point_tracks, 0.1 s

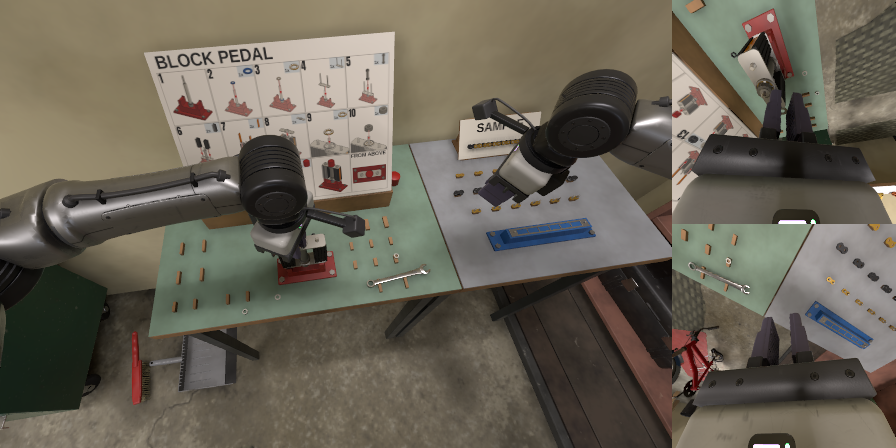R 267 -57 496, -13 39 91, 64 -66 38, 17. L -73 35 490, 0 50 87, -36 81 -47, 11. Base. Head -8 60. Camera 605, 0 -50 -87
0: (551.8, 143.4, 0.387)
1: (489.6, 196.2, 0.489)
2: (499.4, 182.4, 0.503)
10: (279.1, 203.4, 0.386)
11: (286.7, 251.8, 0.483)
12: (294.7, 236.1, 0.497)
base: (0.000, 0.000, 0.000)
head: (-0.144, 1.049)

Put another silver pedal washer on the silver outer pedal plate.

0: (551.9, 143.5, 0.387)
1: (489.7, 196.2, 0.489)
2: (499.4, 182.4, 0.503)
10: (307.1, 185.9, 0.384)
11: (309.5, 237.4, 0.482)
12: (316.5, 222.8, 0.495)
